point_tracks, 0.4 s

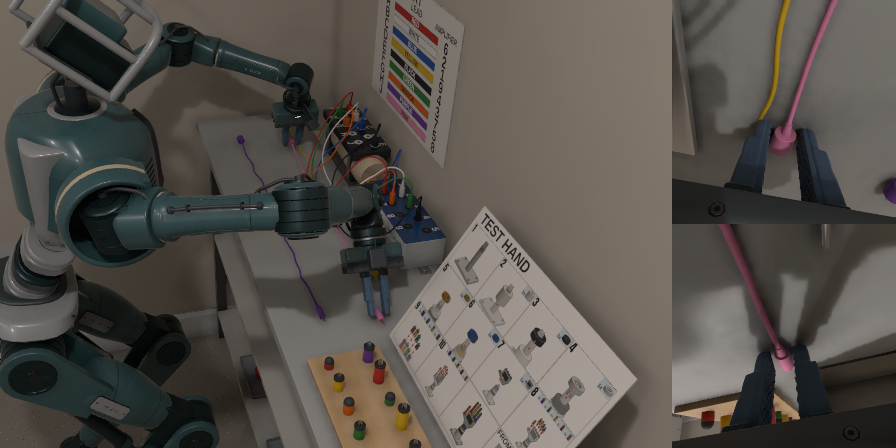R 80 160 1443, 13 99 -3, 96 -12 25, 17. L -116 -219 1986, -14 62 77, -95 14 -28, 24. Base. Camera 951, 5 -83 -56
0: (369.1, 244.8, 1.447)
1: (368.1, 309.0, 1.438)
2: (386.7, 306.2, 1.447)
10: (294.9, 105.2, 1.893)
11: (282.5, 140.0, 1.980)
12: (298.6, 138.2, 1.992)
base: (0.000, 0.000, 0.000)

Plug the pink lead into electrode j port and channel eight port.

0: (369.1, 244.8, 1.447)
1: (372.4, 308.4, 1.440)
2: (382.5, 306.8, 1.445)
10: (294.6, 106.2, 1.895)
11: (286.4, 140.5, 1.985)
12: (293.8, 139.7, 1.991)
